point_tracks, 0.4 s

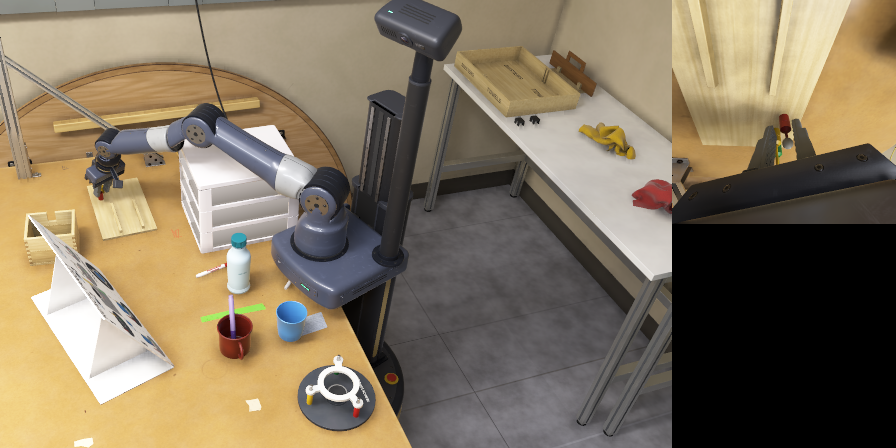R -727 -104 2186, -36 57 74, -61 46 -65, 25. Base. Camera 1407, 9 -77 -63
0: (105.3, 165.2, 2.097)
1: (106.6, 186.4, 2.200)
2: (94.6, 192.6, 2.171)
base: (0.000, 0.000, 0.000)

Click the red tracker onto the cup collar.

0: (104.7, 168.7, 2.109)
1: (105.8, 189.6, 2.212)
2: (93.9, 195.8, 2.183)
